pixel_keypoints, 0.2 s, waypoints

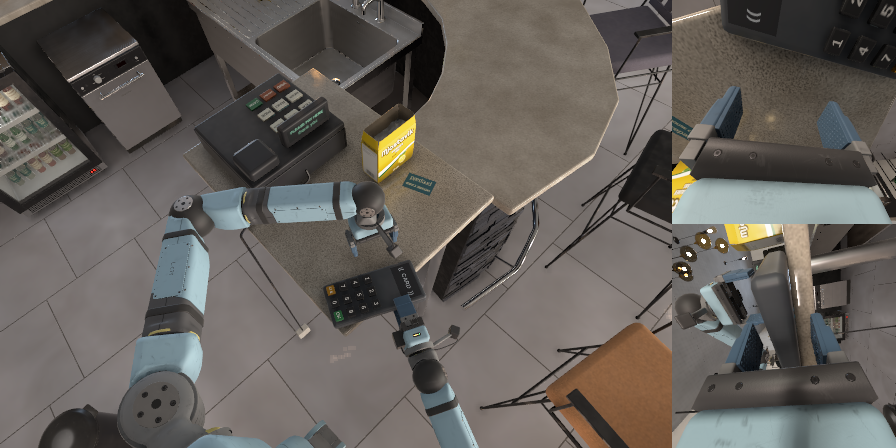R 163 203 968, -28 -82 50, 10 49 86, 60. L 93 43 985, 14 56 82, -94 35 -7, 94. Camera 966, -10 -49 -86

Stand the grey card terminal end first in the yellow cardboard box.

R580680509562602509562618509 L528462473514523470555496471
